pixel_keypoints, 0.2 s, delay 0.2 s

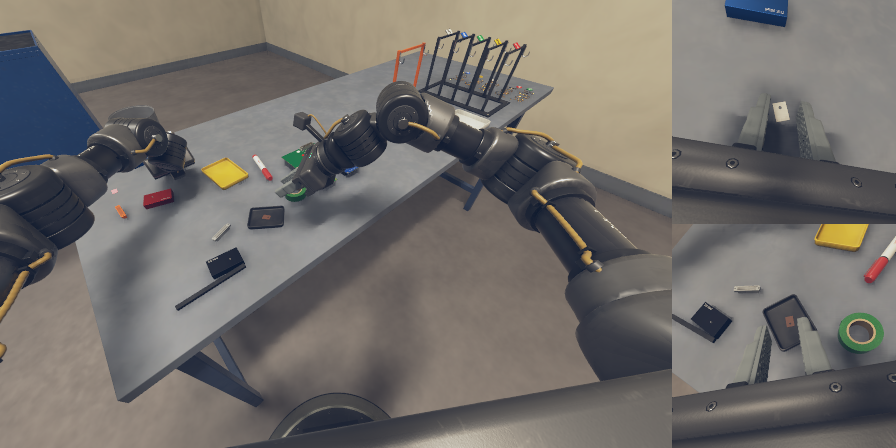R -115 -85 565, -76 31 57, 19 -73 65, 29. L -504 -168 777, -51 2 86, 73 -51 45, 28. Camera 488, 0 -66 -75

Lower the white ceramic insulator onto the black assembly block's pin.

R487406500 L334405501341415497330421506
